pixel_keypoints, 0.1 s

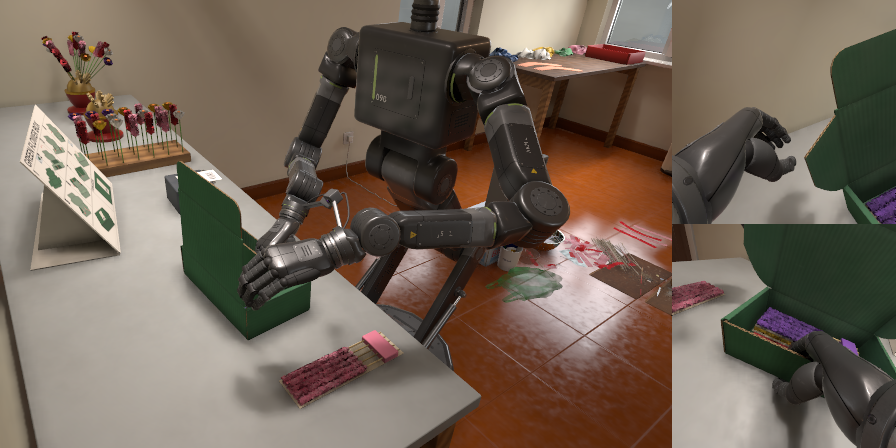R -124 125 1092, 9 98 19, -73 19 -66, 18, tips 15 30 124, 21 63 126, 4 63 125, -12 63 120, -28 66 110. L -135 109 796, -64 66 41, 66 19 72, 22, tips 15 -28 124, 21 -65 126, 4 -65 126, -12 -66 122, -28 -68 109. Base. Camera 1439, 6 -87 -50

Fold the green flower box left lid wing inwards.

R439510508453582508439588508t500500501i500501499m500500500r499501502l500500500 L461519517428591516408589510t500500500i500500500m500500500r500500500l500500500 B500500500
